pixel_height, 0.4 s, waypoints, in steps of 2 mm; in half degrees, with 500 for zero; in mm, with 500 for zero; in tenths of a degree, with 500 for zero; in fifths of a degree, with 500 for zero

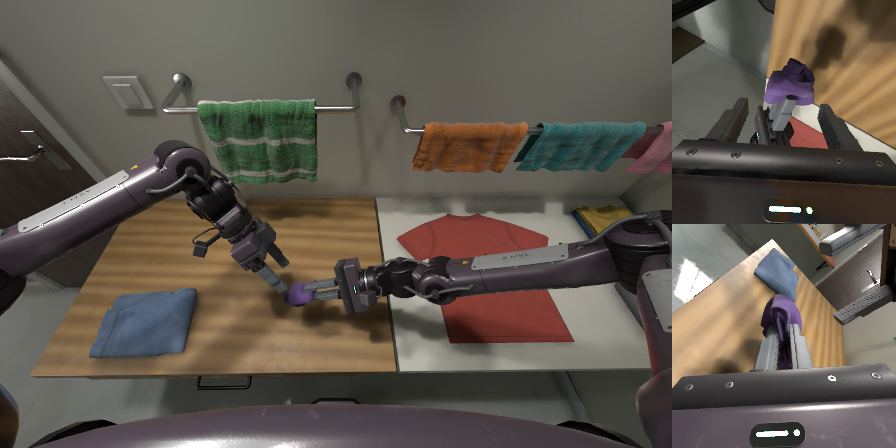R -55 590 262, -94 33 0, -25 -72 65, 12. L -115 528 276, 53 79 -31, -12 43 89, 79. Base. Head 0 52. Camera 1554, 0 79 61, 100 0 0

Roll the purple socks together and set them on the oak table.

R311291482501500499497 L289274507513526511506 B500500500 E500500
